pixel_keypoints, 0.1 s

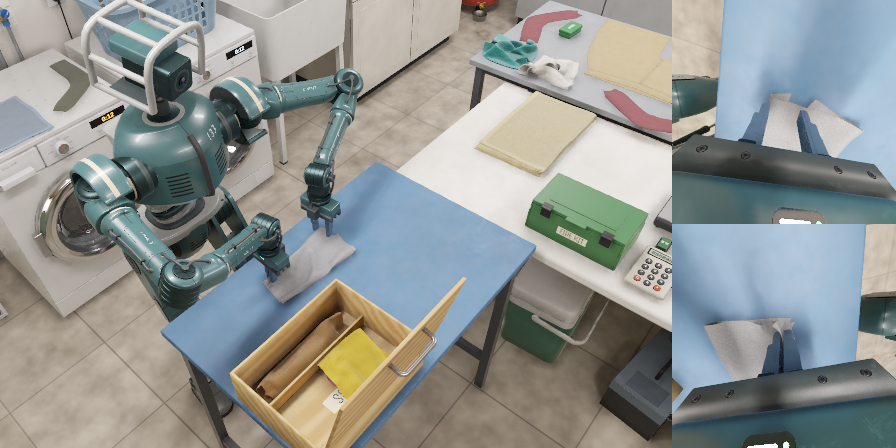R -178 146 1636, 0 67 74, -73 -51 46, 2. L -41 15 1747, 4 70 71, 81 39 -44, 39. Base. Camera 2084, -4 -70 -72

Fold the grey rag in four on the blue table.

R432536500437579501434575499 L484463500
